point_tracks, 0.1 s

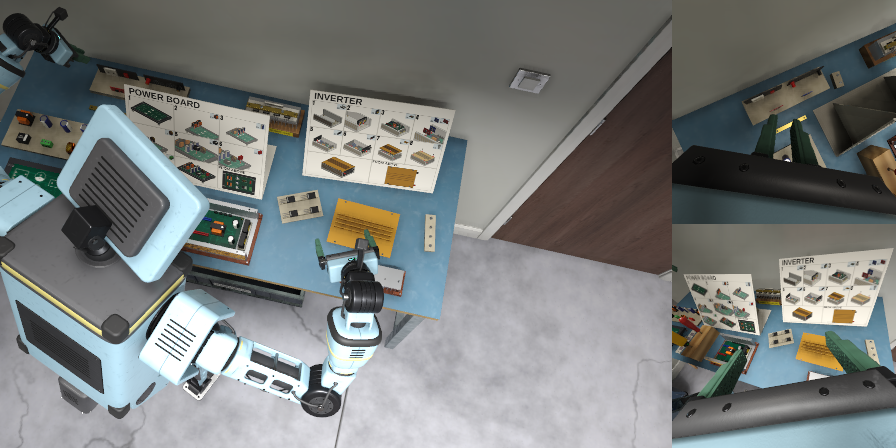R 17 38 1437, -20 -56 80, 98 -18 12, 110. L -723 -479 1699, 31 2 95, 64 73 -23, 20. Base. Camera 1738, 6 -34 -94
0: (353.2, 270.1, 1.341)
1: (315.4, 244.0, 1.429)
2: (368.0, 234.0, 1.445)
10: (48.9, 42.0, 1.585)
11: (85.0, 59.6, 1.695)
12: (77.5, 50.3, 1.704)
base: (0.000, 0.000, 0.000)

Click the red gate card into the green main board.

0: (353.2, 270.3, 1.341)
1: (315.4, 244.1, 1.429)
2: (368.0, 234.1, 1.445)
10: (56.6, 38.1, 1.604)
11: (90.0, 59.8, 1.714)
12: (84.1, 49.6, 1.724)
